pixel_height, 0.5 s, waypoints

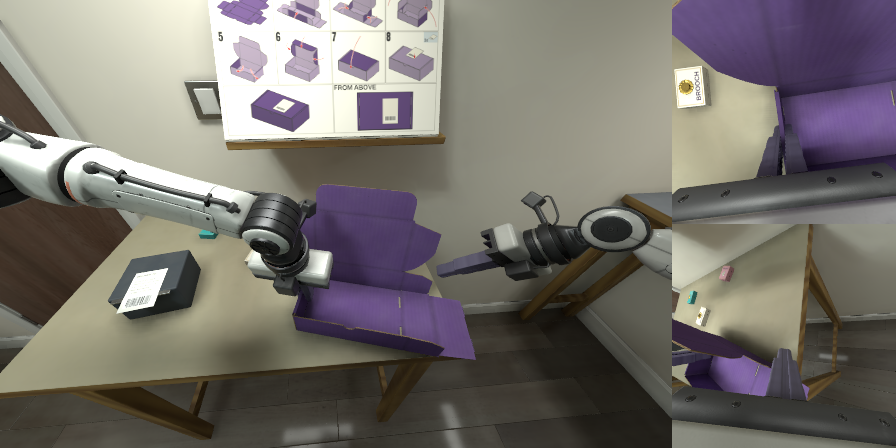R 243 406 317, -56 77 32, 82 58 3, 0. L -65 429 273, 5 97 24, 98 0 -18, 6. Base. Camera 459, 0 65 76, 100 0 0

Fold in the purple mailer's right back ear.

R423290026493520500500 L305293029500500500494 B500500500
